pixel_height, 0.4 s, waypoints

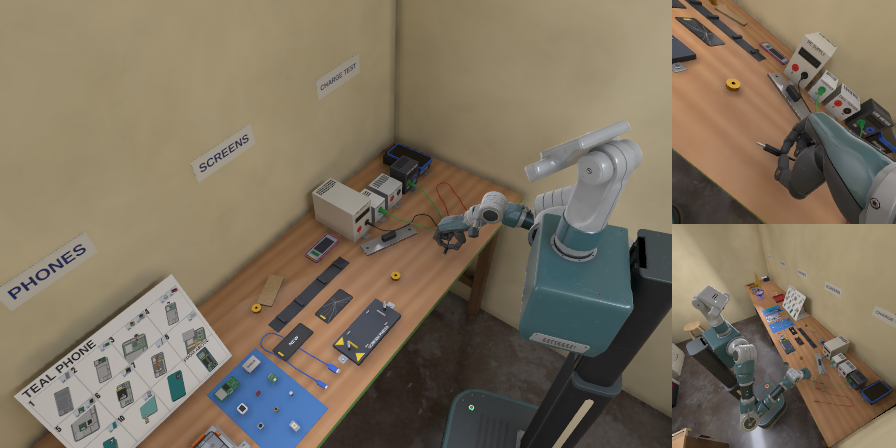R 263 1182 999, -7 99 -10, -86 -1 50, 0, tips 17 37 106, 19 51 108, 6 44 67, -10 41 59, -22 41 54. Base. Camera 1226, -5 72 69, 100 7 0

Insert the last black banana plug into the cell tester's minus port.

R446231082489549510501t501506498i501495497m500501497r500501498l500501498 B500500500
